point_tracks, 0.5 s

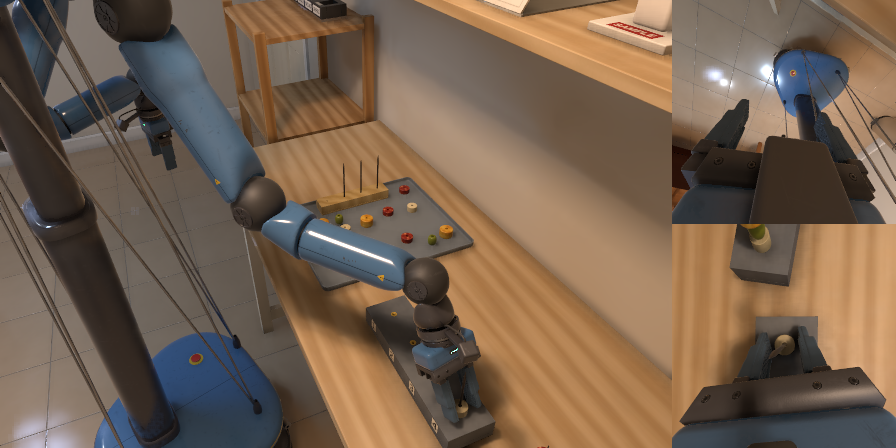R 207 299 844, 30 94 18, -85 35 -40, 39. L -478 -184 1419, 4 80 60, 60 46 -65, 94. Base. Camera 816, -4 -80 -60
0: (441.2, 339.1, 0.823)
1: (473.6, 395.8, 0.856)
2: (446.7, 413.1, 0.832)
10: (151.6, 116.7, 1.347)
11: (170.7, 164.5, 1.382)
12: (155.0, 149.1, 1.456)
base: (0.000, 0.000, 0.000)

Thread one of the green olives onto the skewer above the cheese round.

0: (413.4, 292.9, 0.858)
1: (446.3, 347.5, 0.893)
2: (421.3, 364.1, 0.868)
